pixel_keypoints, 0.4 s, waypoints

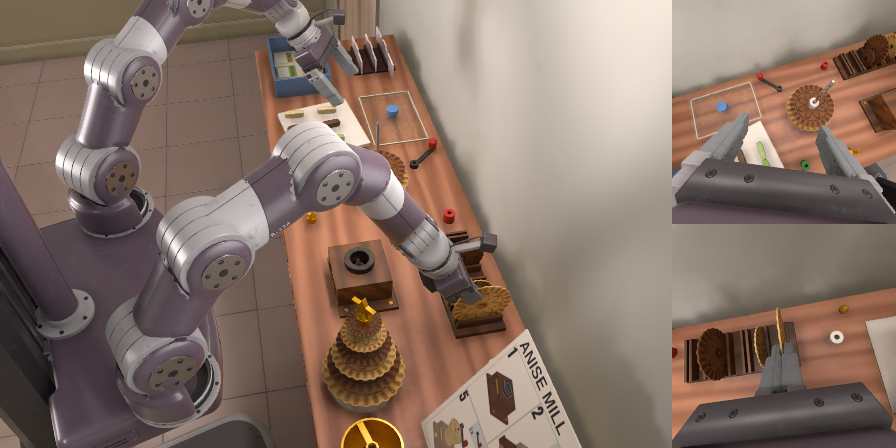R 242 125 1144, 55 50 67, 17 72 -68, 4. L 16 -302 1388, 59 63 50, -32 75 -58, 94. Base. Camera 1035, -3 -68 -73

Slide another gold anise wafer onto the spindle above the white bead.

R605551493632588495638607492 B500500500
